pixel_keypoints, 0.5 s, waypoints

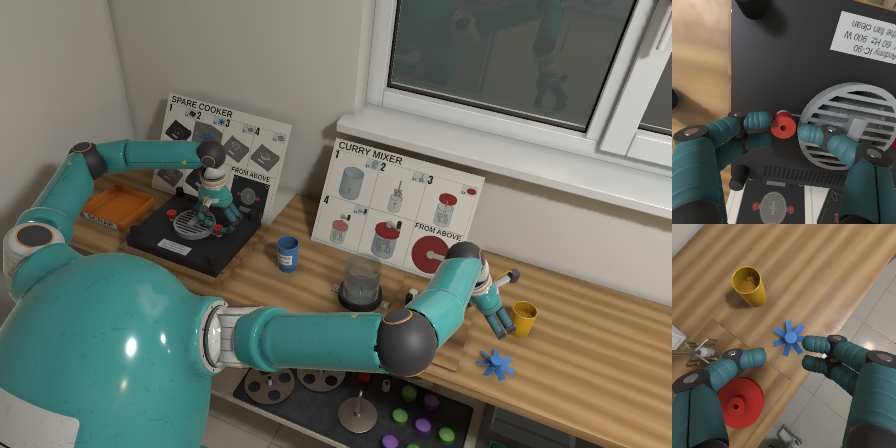R 347 207 1200, 45 59 67, 28 62 -74, 35, tips 0 -26 129, 12 26 131, -12 26 131. L -320 12 1504, -6 78 63, -96 -21 17, 26, tips 0 23 129, 12 -20 131, -12 -20 131. Base. Camera 1043, 6 -78 -63

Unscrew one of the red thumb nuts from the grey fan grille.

R643599500651625502665657498t500500500i500500500m500500500 L379452499378498509386514491t500500500i500499500m500500500 B500500500
